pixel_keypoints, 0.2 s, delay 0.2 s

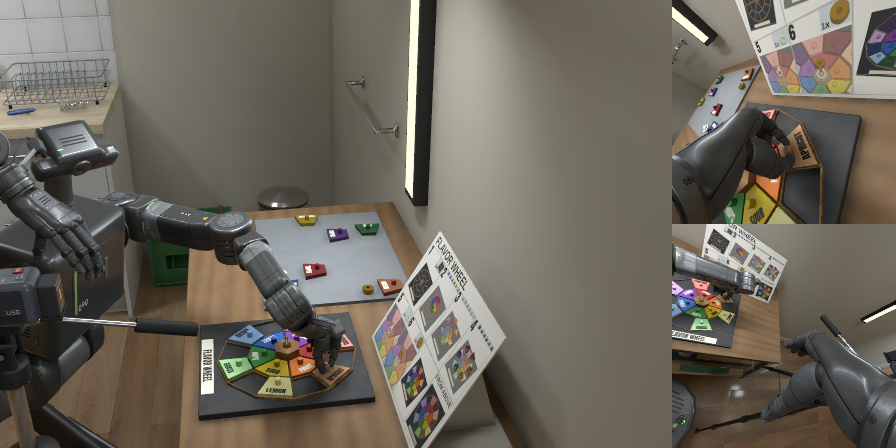R -454 65 1282, 1 90 44, 96 11 -25, 96, tips 15 -12 123, 21 106 124, 4 106 125, -13 107 122, -28 104 102. L -19 296 1600, 0 90 44, -56 36 -75, 6, tips 15 -32 124, 16 -61 126, 7 -45 62, -10 -43 56, -22 -42 51. Base. Camera 997, -1 -90 -43

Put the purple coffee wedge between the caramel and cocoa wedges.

R221459500t500500500 L488624499485702497494691500t500506500i499494500m500502509r500502508l500502505 B500500500
